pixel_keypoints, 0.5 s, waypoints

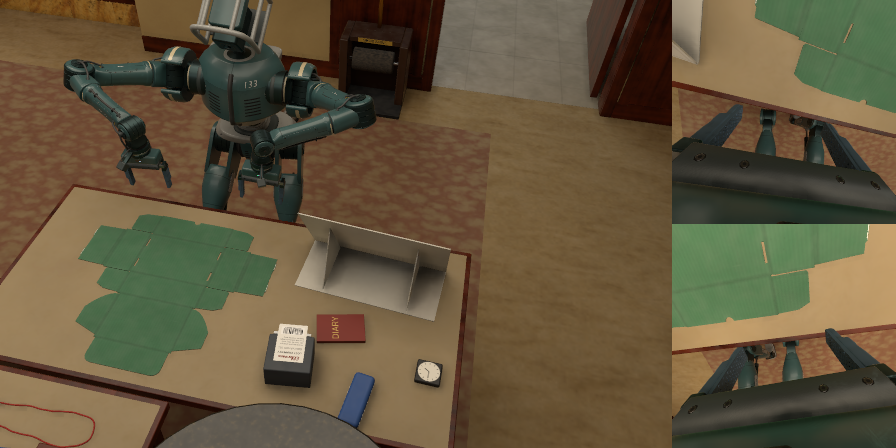R -580 -131 1967, 5 70 72, -99 -8 14, 110. L -229 -85 1934, -9 69 72, -98 -18 4, 110. Base. Camera 1470, 2 -70 -72

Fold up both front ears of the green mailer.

R305392500 L425413500 B573490461
